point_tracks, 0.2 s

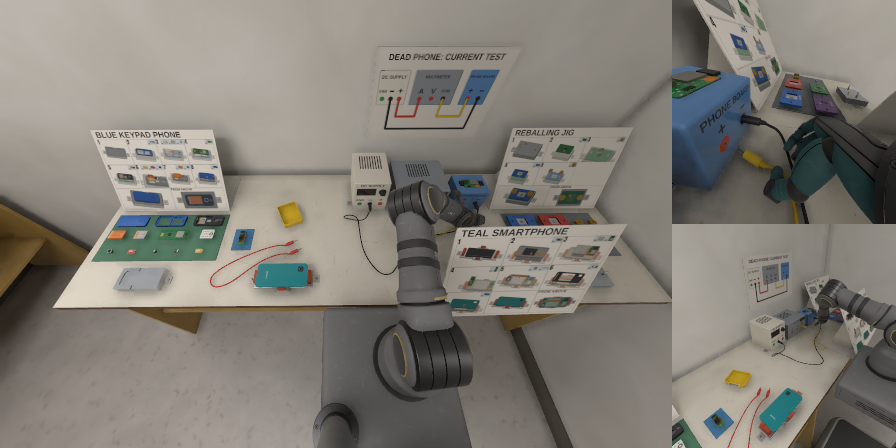R 495 -18 880, 12 1 99, 97 20 -12, 15, tips 14 20 90, 14 58 91, 5 36 62. Base. Camera 735, 0 -57 -82
0: (481.8, 217.0, 0.761)
1: (461.0, 217.3, 0.882)
2: (470.6, 219.1, 0.878)
3: (0.014, 0.020, 0.090)
4: (0.014, 0.058, 0.091)
5: (0.005, 0.036, 0.062)
base: (0.000, 0.000, 0.000)

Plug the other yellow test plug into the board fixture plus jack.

0: (481.0, 209.7, 0.767)
1: (459.8, 213.5, 0.888)
2: (469.4, 216.2, 0.884)
